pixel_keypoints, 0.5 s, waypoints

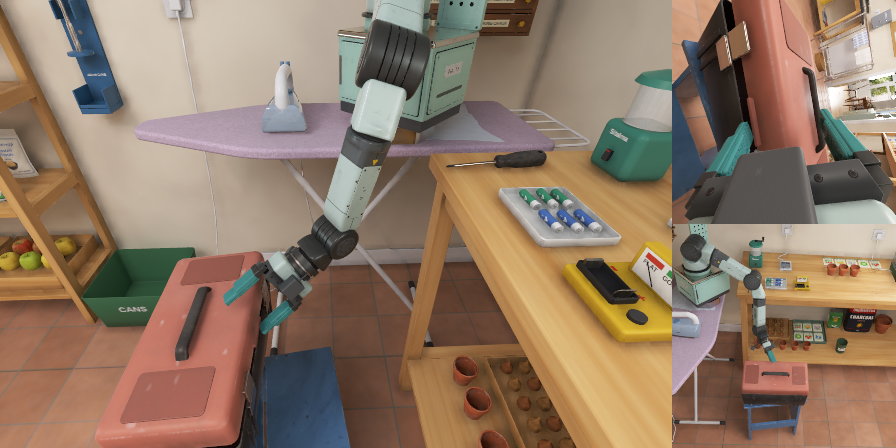R -169 170 667, -75 66 -9, -53 -67 -52, 94. Camera 1224, 0 -81 -59

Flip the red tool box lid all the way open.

R417510409412612428354575447
